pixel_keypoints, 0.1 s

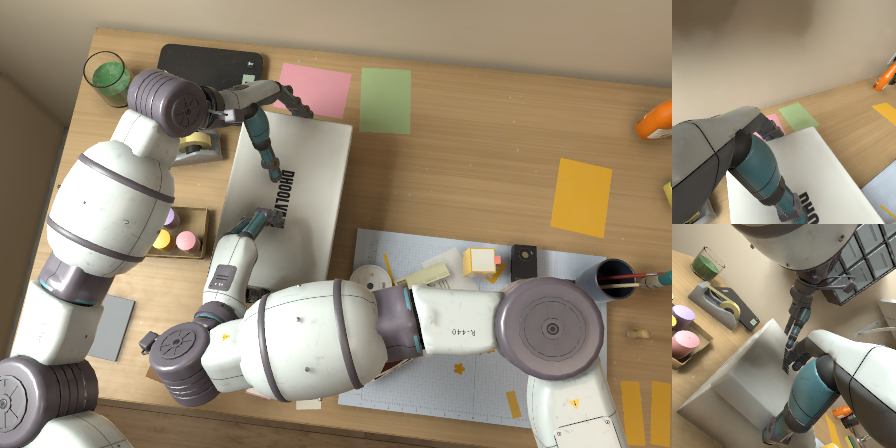R -119 57 903, 36 -4 93, 9 -99 -7, 105, tips 22 -5 153, 30 121 154, 6 120 154. L -85 -147 953, 44 54 72, -33 84 -44, 118, tips 22 11 153, 30 -128 154, 6 -128 155. Camera 1026, 0 -25 -97

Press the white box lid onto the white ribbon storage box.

R392558504428594504433498504t500518502m500499500 L416308508439420509465341504t500499500i500510503m500505501
